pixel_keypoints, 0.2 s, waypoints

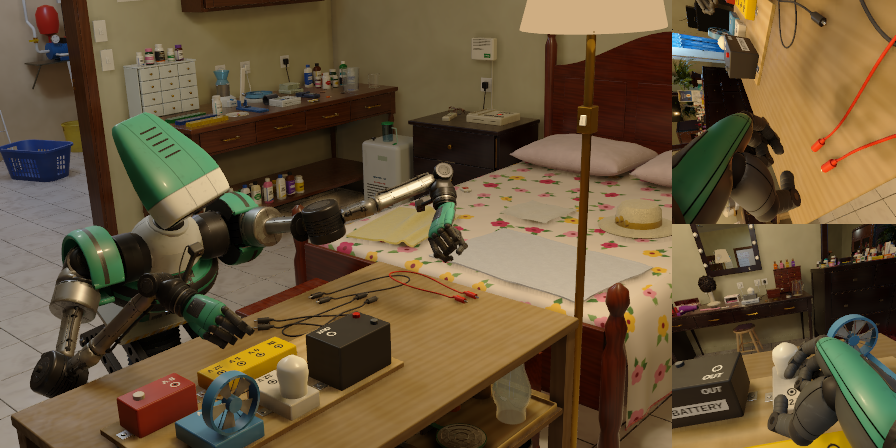R -165 215 1619, 80 53 27, 32 0 -95, 12, tips 17 28 106, 18 66 108, 6 43 74, -10 40 66, -21 39 60. L 302 85 2035, 55 83 -10, 66 -36 66, 12, tips 17 -28 106, 18 -66 107, 6 -44 74, -10 -40 66, -21 -39 60. Camera 815, -5 -95 -31

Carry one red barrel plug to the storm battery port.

R364615500414660502417663498t500499500i500500500m500500500r500500500l501500499 L602511508632568498625573501t500500500i500500500m500500499r501500500l501500500
